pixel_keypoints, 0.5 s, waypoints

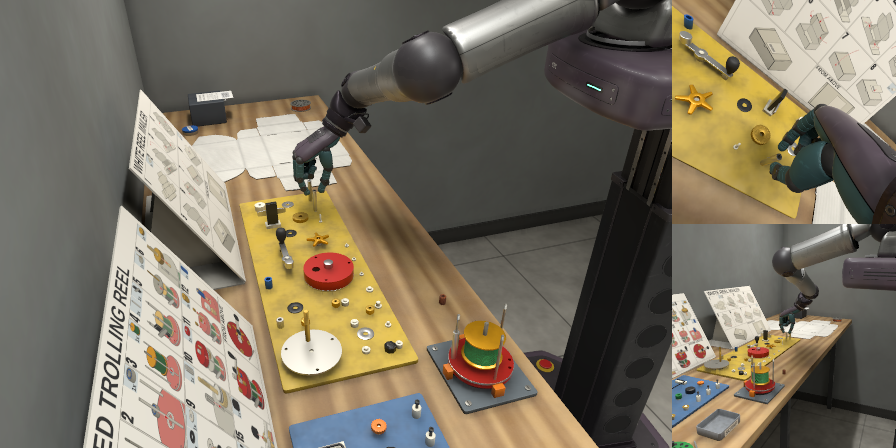R -50 -79 1172, 2 85 52, -96 17 -23, 8, tips 15 30 124, 16 63 125, 6 44 75, -10 40 66, -22 39 59. Base. Camera 614, -3 -85 -53

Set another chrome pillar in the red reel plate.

R474372502482446501473448502t500505500i500495500m500500500r500500500l500500500 B500500500
